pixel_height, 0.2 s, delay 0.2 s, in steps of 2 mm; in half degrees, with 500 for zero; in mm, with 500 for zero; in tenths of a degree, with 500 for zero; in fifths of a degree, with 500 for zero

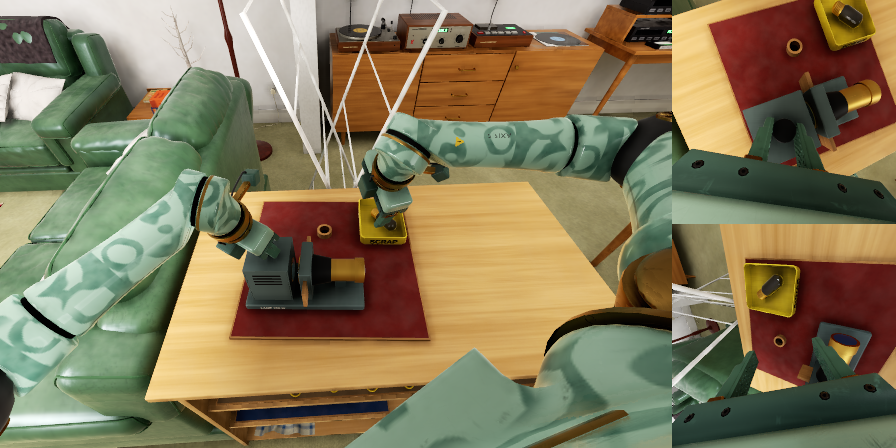R 76 424 453, -12 91 40, 29 42 -86, 76. L -137 470 375, 22 91 35, 84 1 -54, 29. Base. Head -32 47. Camera 1451, 0 73 68, 100 0 0

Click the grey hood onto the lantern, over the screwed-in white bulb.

R372202514 L266246491500500499519 B500500500
